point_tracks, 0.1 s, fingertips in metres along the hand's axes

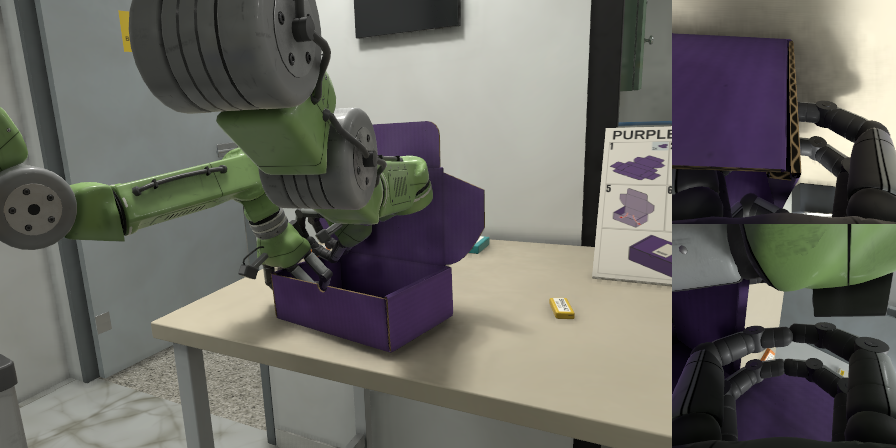R -45 27 995, -58 34 74, -57 -82 -7, 0, tips 18 0 124, 18 11 130, -18 6 130, -18 -6 130. L -52 131 956, 35 82 46, -73 -6 68, 9, tips 19 10 126, 18 -15 125, -18 -13 126, -18 9 127. Base. Camera 352, -6 -97 -22
0: (349.7, 214.9, 0.907)
1: (313.6, 242.2, 0.996)
2: (307.4, 233.3, 0.995)
3 thumb: (0.018, 0.000, 0.124)
4 index: (0.018, 0.011, 0.130)
5 middle: (-0.018, 0.006, 0.130)
6 ring: (-0.018, -0.006, 0.130)
10: (278.6, 242.6, 0.901)
11: (300.1, 295.6, 0.966)
12: (311.5, 298.2, 0.946)
13 thumb: (0.019, 0.010, 0.126)
14 index: (0.018, -0.015, 0.125)
15 middle: (-0.018, -0.013, 0.126)
16 ring: (-0.018, 0.009, 0.127)
base: (0.000, 0.000, 0.000)

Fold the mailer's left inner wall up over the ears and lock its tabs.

0: (350.5, 215.5, 0.909)
1: (314.4, 242.7, 0.999)
2: (308.2, 233.9, 0.997)
3 thumb: (0.018, -0.002, 0.125)
4 index: (0.018, -0.009, 0.119)
5 middle: (-0.018, -0.010, 0.120)
6 ring: (-0.018, 0.009, 0.120)
10: (279.3, 243.1, 0.904)
11: (302.2, 296.6, 0.965)
12: (310.2, 298.4, 0.951)
13 thumb: (0.018, 0.004, 0.125)
14 index: (0.018, -0.008, 0.124)
15 middle: (-0.018, -0.003, 0.123)
16 ring: (-0.018, -0.006, 0.121)
